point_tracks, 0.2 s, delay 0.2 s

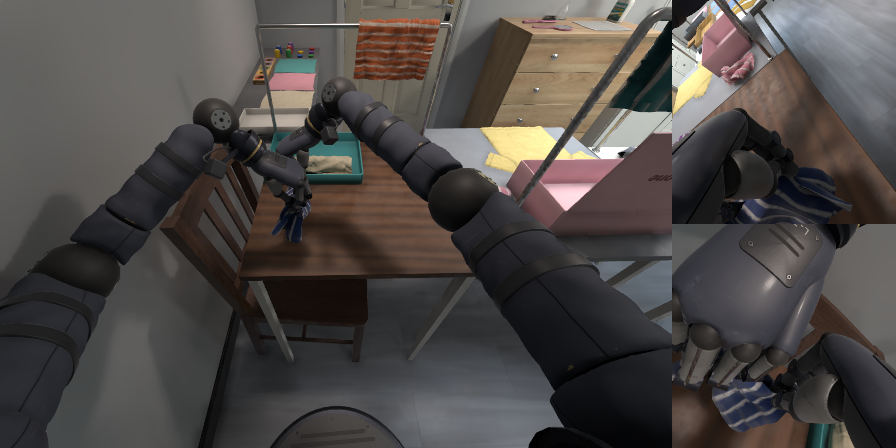R -99 -110 652, -1 67 74, -100 -1 -1, 0, tips 13 43 125, 21 52 126, 2 51 126, -12 46 122, -27 49 109. L -100 -36 585, 0 67 74, -100 1 0, 0, tips 14 -60 116, 21 -46 121, 2 -58 126, -13 -53 122, -27 -53 109. Base. Head -4 48. Camera 1347, 0 -67 -74
0: (289.6, 134.5, 0.562)
1: (299.1, 178.8, 0.652)
2: (291.1, 178.7, 0.651)
3: (0.013, 0.043, 0.125)
4: (0.021, 0.052, 0.126)
5: (0.002, 0.051, 0.126)
6: (-0.012, 0.046, 0.122)
7: (-0.027, 0.049, 0.109)
10: (282.1, 161.9, 0.496)
11: (286.0, 207.1, 0.585)
12: (294.9, 207.1, 0.585)
13: (0.014, -0.060, 0.116)
14: (0.021, -0.046, 0.121)
15: (0.002, -0.058, 0.126)
16: (-0.013, -0.053, 0.122)
17: (-0.027, -0.053, 0.109)
base: (0.000, 0.000, 0.000)
head: (-0.071, 0.838)

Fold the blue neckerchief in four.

0: (288.3, 144.6, 0.583)
1: (296.5, 186.4, 0.672)
2: (288.7, 186.1, 0.672)
3: (0.021, 0.085, 0.100)
4: (0.019, 0.026, 0.113)
5: (0.005, 0.037, 0.119)
10: (279.1, 172.6, 0.514)
11: (283.2, 215.0, 0.603)
12: (291.9, 214.9, 0.603)
13: (0.019, -0.075, 0.106)
14: (0.020, -0.035, 0.116)
15: (0.005, -0.046, 0.119)
16: (-0.013, -0.051, 0.121)
